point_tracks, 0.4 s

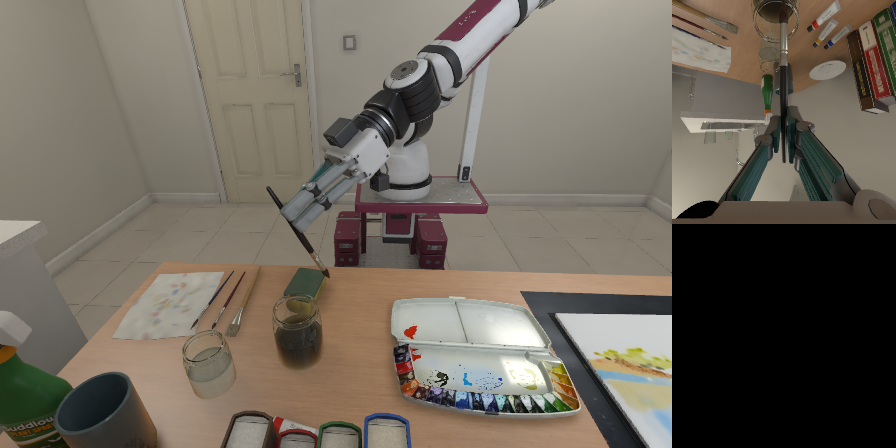R -54 -17 456, -68 72 -13, 51 34 -79, 8. Camera 1218, -4 -87 -49
0: (354.0, 150.0, 0.472)
1: (291.3, 207.4, 0.467)
2: (299.7, 213.6, 0.446)

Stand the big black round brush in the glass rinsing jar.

0: (331.7, 178.8, 0.479)
1: (266.1, 232.6, 0.458)
2: (272.6, 238.4, 0.443)
